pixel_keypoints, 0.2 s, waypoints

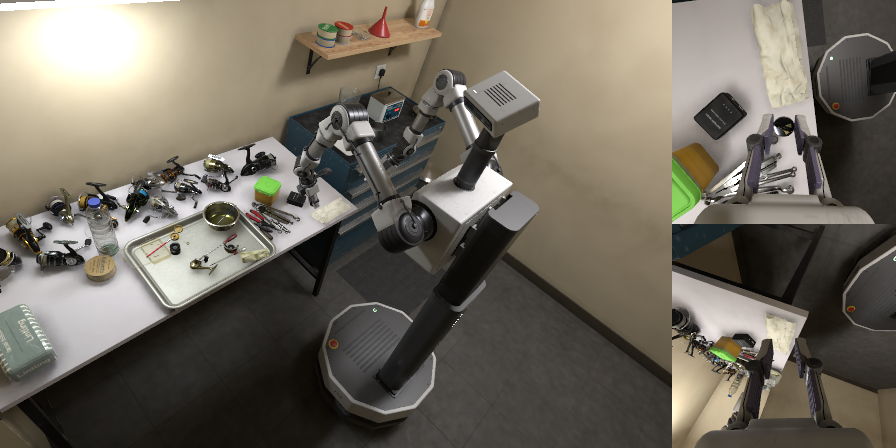R 154 -191 1766, -68 64 36, 68 73 -3, 28. L -91 -91 1621, 12 55 83, 55 66 -52, 27. Camera 1940, 21 -69 -70

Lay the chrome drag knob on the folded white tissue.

R552407500529429500537441500 L481442531487472531483465527
